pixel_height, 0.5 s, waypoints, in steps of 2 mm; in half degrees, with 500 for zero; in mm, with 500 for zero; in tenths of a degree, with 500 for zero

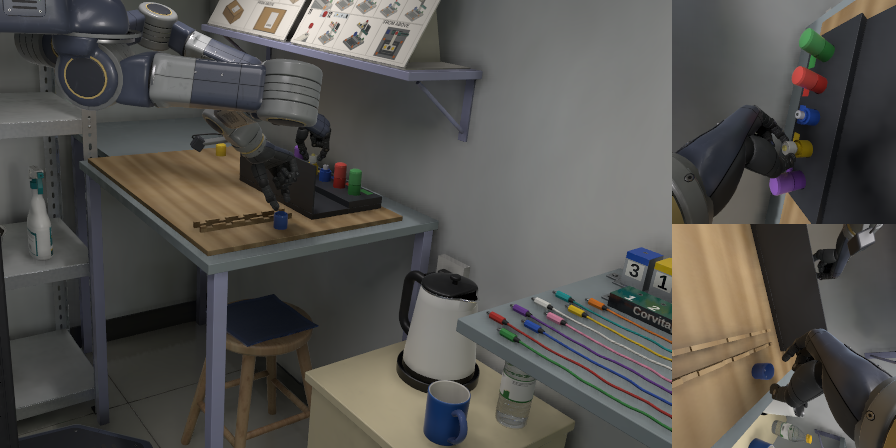R -82 455 1390, 40 91 -14, 34 0 94, 26, tips 15 19 124, 15 75 125, 6 43 74, -10 40 66, -21 39 60. L -22 437 1718, 2 91 41, -100 1 3, 9, tips 15 -29 124, 15 -62 125, 6 -43 68, -10 -41 61, -21 -40 55. Base. Camera 1368, 3 34 94, 100 -8 0

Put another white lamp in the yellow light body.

R279199456500500500499t500500500i500500500m500500500r500500500l500500500 L312156463500500500491t500496499i500504499m500500500r500500500l500500500 B500500500
